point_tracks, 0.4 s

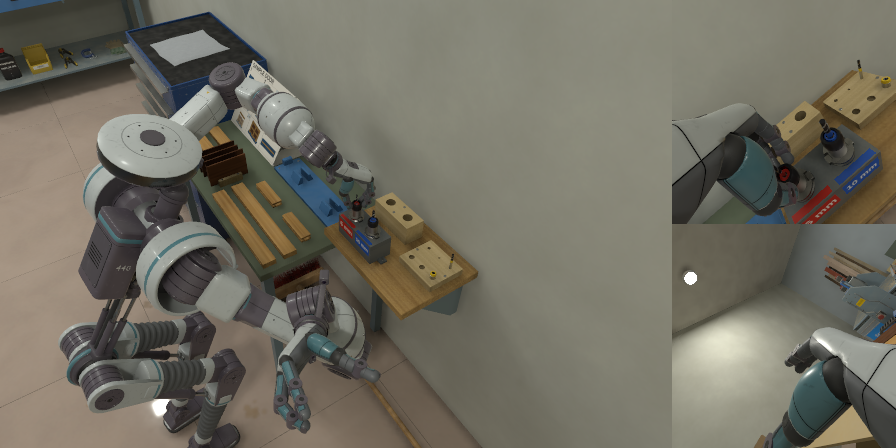R 2 271 824, 64 40 -66, -77 26 -58, 119, tips 21 -14 152, 30 130 154, 6 130 154. L 65 -70 1626, 0 72 70, -93 26 -26, 26, tips 22 -34 153, 34 -80 155, 8 -81 155. Camera 1217, -1 -72 -69
0: (292.7, 350.1, 0.903)
1: (368.2, 373.6, 0.865)
2: (301.3, 412.9, 0.783)
3: (0.021, -0.014, 0.152)
4: (0.030, 0.130, 0.154)
5: (0.006, 0.130, 0.154)
10: (356.6, 171.0, 1.542)
11: (348.9, 202.7, 1.620)
12: (362.2, 199.1, 1.632)
13: (0.022, -0.034, 0.153)
14: (0.034, -0.080, 0.155)
15: (0.008, -0.081, 0.155)

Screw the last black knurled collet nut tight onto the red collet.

0: (293.3, 350.8, 0.903)
1: (368.8, 374.5, 0.864)
2: (301.9, 413.9, 0.783)
5: (0.006, 0.130, 0.155)
10: (356.7, 171.2, 1.544)
11: (351.8, 206.1, 1.610)
12: (359.9, 196.9, 1.642)
13: (0.021, -0.030, 0.153)
14: (0.034, -0.084, 0.155)
15: (0.009, -0.085, 0.155)
